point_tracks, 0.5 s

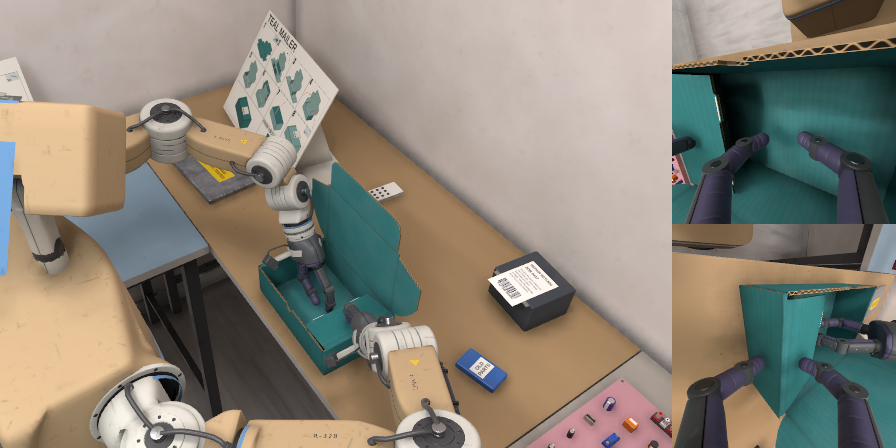R 37 197 1185, -19 7 98, -39 -92 -1, 38, tips 0 -30 144, 0 24 145. L -29 155 1283, 25 91 34, -52 -17 84, 31, tips 0 23 145, 0 -25 147. Base. Camera 1019, 3 -73 -68
0: (371.3, 337.8, 1.068)
1: (361.2, 345.2, 1.186)
2: (348.9, 316.3, 1.185)
3: (0.000, -0.030, 0.144)
4: (0.000, 0.024, 0.145)
10: (304.1, 247.0, 1.242)
11: (314.0, 297.7, 1.304)
12: (327.0, 304.8, 1.261)
13: (0.000, 0.023, 0.145)
14: (0.000, -0.025, 0.147)
base: (0.000, 0.000, 0.000)

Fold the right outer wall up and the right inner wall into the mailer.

0: (373.8, 321.9, 1.089)
1: (360.6, 346.8, 1.193)
2: (347.8, 322.5, 1.202)
3: (0.000, -0.028, 0.145)
4: (0.000, 0.019, 0.144)
10: (303.8, 250.2, 1.248)
11: (312.0, 299.9, 1.315)
12: (328.6, 308.8, 1.260)
13: (0.000, 0.038, 0.149)
